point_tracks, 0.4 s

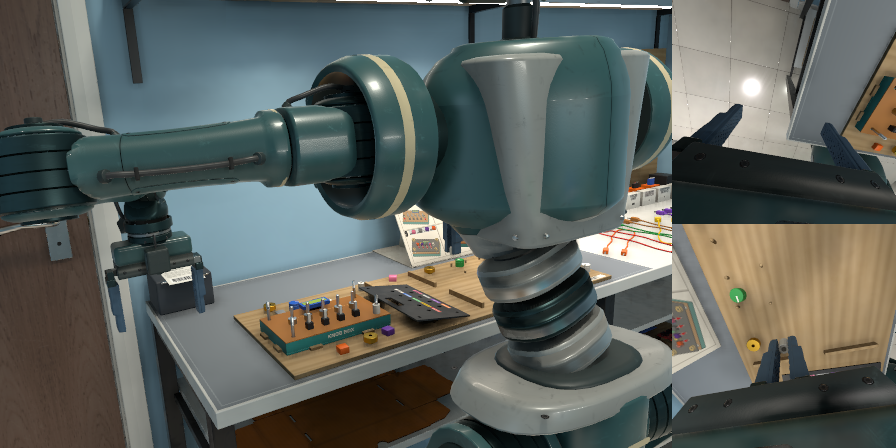R 264 54 1258, 6 97 24, 51 18 -84, 13. L -272 139 866, 6 97 24, 88 -17 45, 110. Base. Camera 448, -6 -97 -24
0: (451.3, 194.7, 1.229)
1: (446.9, 245.2, 1.272)
2: (456.8, 248.3, 1.244)
10: (149.6, 238.2, 0.837)
11: (201.7, 302.7, 0.895)
12: (116.7, 322.8, 0.836)
base: (0.000, 0.000, 0.000)

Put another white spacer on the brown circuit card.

0: (413.0, 195.8, 1.170)
1: (411.4, 249.4, 1.207)
2: (417.2, 251.5, 1.190)
10: (149.7, 238.0, 0.838)
11: (201.8, 302.4, 0.895)
12: (116.8, 322.6, 0.837)
